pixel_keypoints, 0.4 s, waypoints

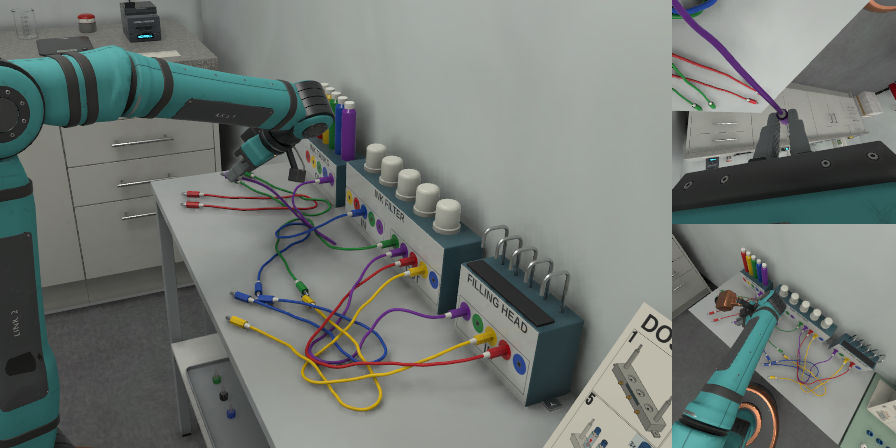R -197 -100 1392, -65 46 61, -46 40 -79, 13. Camera 710, 2 -89 -46

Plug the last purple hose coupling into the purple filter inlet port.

R441372464419413478411416487
